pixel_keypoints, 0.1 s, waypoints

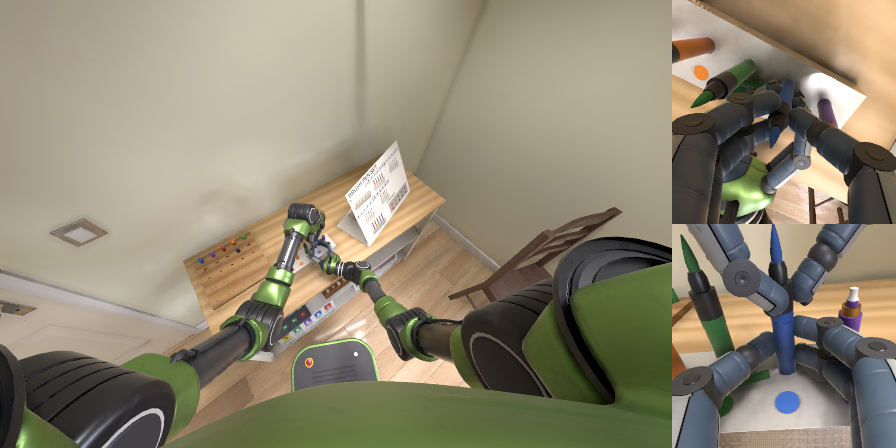R -88 92 980, -59 -62 52, 81 -50 32, 8, tips 0 -12 145, 12 13 146, -12 13 145. L -89 61 948, -7 62 78, 54 -64 55, 5, tips 0 11 144, 12 -11 146, -12 -11 146. Base. Camera 939, 0 -54 -84

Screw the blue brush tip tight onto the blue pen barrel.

R495559500477531502481528498t500523487i500482492m500482491 L479495496480520494477521504t500493497i500505498m500506498 B500500500
